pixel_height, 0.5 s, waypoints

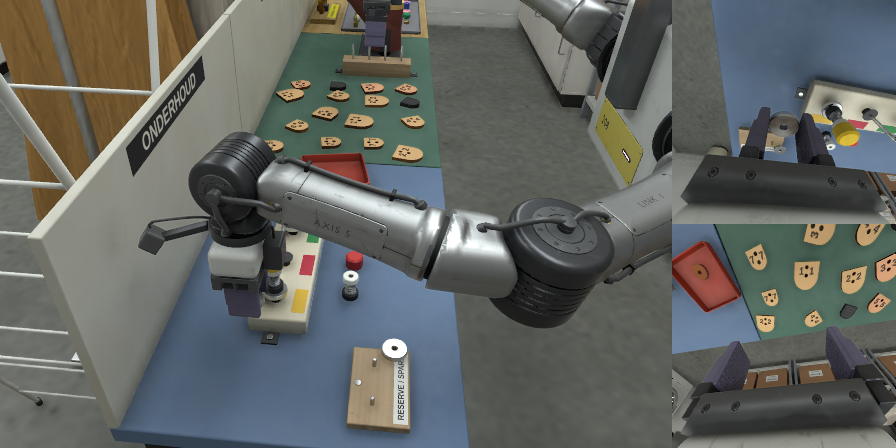R 86 366 1125, 0 100 0, 11 0 99, 94. L -104 482 484, 0 100 -1, 10 1 100, 34. Camera 608, 1 61 79, 100 -1 0

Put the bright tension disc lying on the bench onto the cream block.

R375030242 L274215149500500500466
